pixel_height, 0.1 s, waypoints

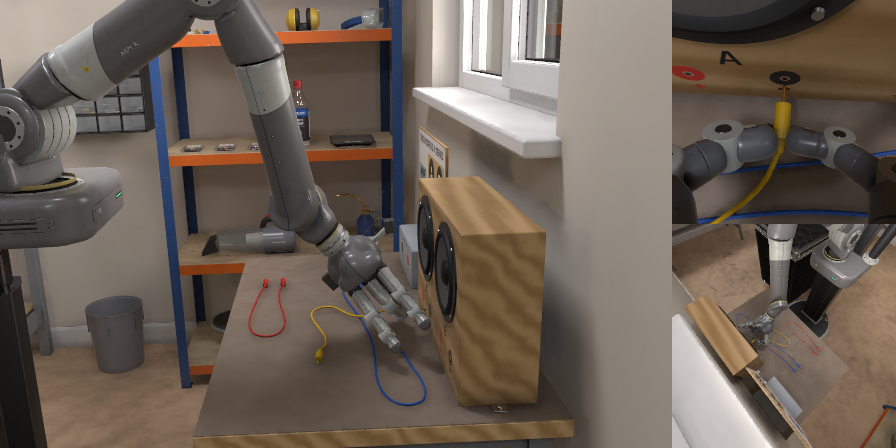R 111 483 1154, 67 74 2, 3 0 -100, 5, tips 0 -17 157, 30 120 161, 0 11 160, -30 127 155. Camera 537, -1 26 96, 100 3 0

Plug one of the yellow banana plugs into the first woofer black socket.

R404309054500500500495t500513492i500505495m500478485r500500500
